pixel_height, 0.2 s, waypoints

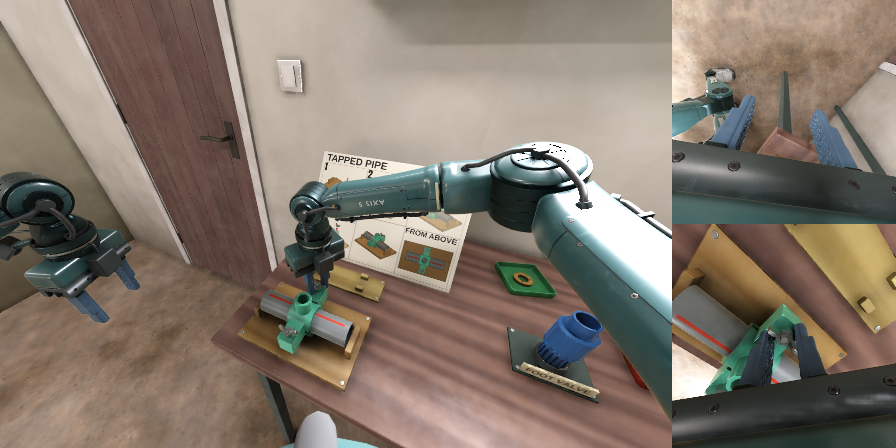R -41 419 358, 0 100 0, 85 0 53, 24. L -400 365 280, 0 100 -1, 9 0 100, 60. Base. Camera 502, 0 58 82, 100 0 0

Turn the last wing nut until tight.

R317284083500501500507 B500500500
